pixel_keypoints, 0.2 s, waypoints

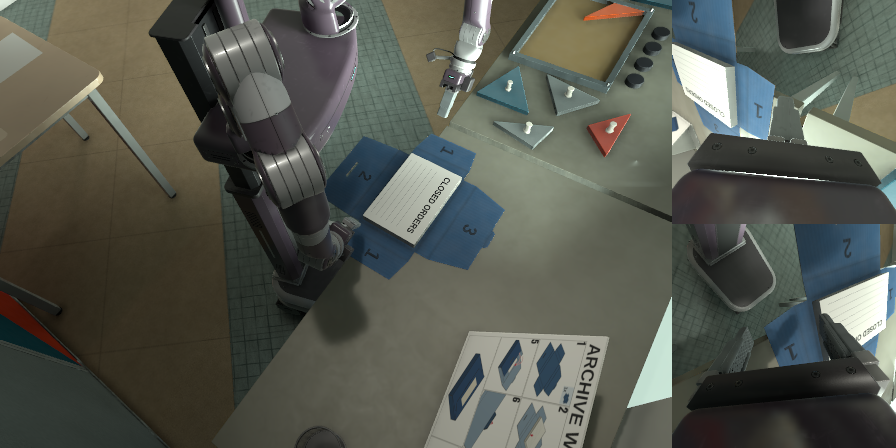R 18 40 1094, 25 -6 97, 54 -82 -19, 94. L 310 -323 1271, -23 80 55, 55 -35 75, 0. Base. Camera 1029, -11 -48 -87

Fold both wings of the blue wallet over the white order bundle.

R493534498494553499518498499 L621273496607333497604335497 B494508508
